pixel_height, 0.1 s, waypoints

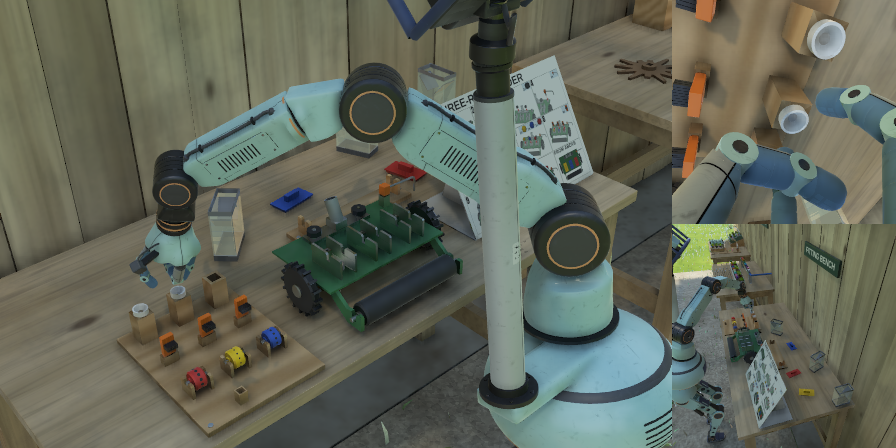R -334 936 1253, -19 97 17, -45 -24 86, 46, tips 0 29 102, 28 16 147, -28 16 147. Base. Camera 1054, -2 55 84, 100 4 0

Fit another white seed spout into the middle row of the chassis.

R146291112504476504501t500500500i500500500m500499500 B500500500
